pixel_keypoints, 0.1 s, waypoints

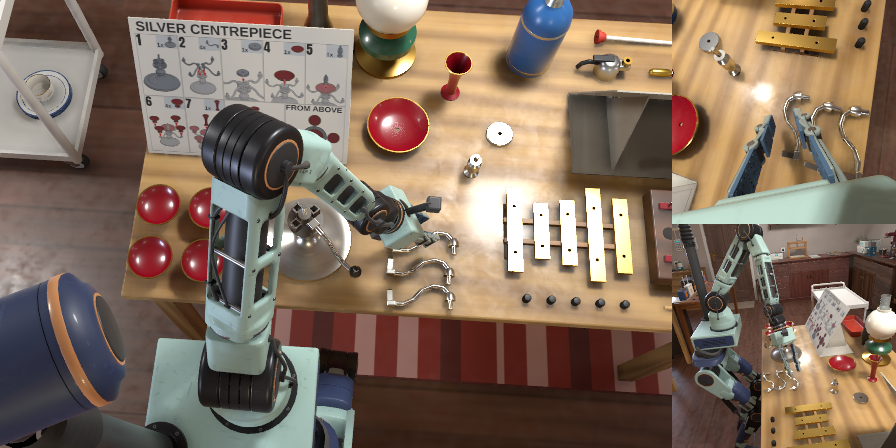R 173 8 1398, 46 12 88, 40 86 -33, 34. Base. Camera 1381, 1 -35 -94

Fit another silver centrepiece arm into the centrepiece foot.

R568502521584495520596530520
